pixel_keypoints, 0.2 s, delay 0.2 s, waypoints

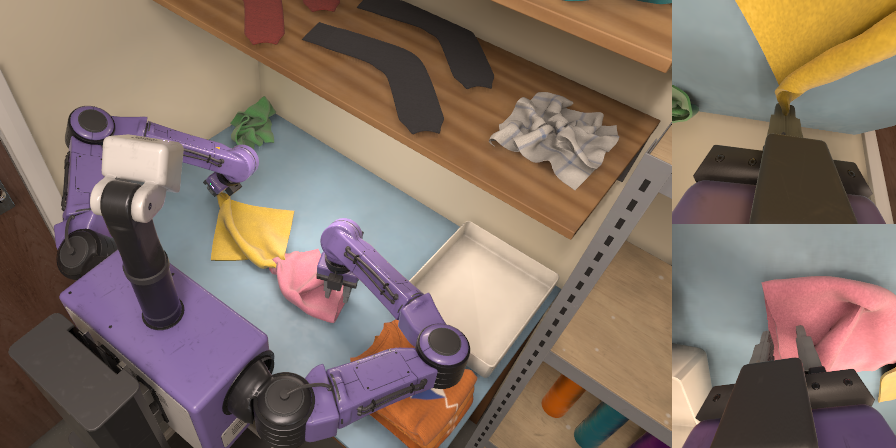R 4 167 1381, -4 65 76, -96 -24 15, 34. L -332 -98 1557, -48 23 85, -64 57 -52, 3. Base. Camera 1189, 4 -64 -76

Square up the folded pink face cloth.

R501549486509597487490591487 L391424500376448501380443499 B500500500
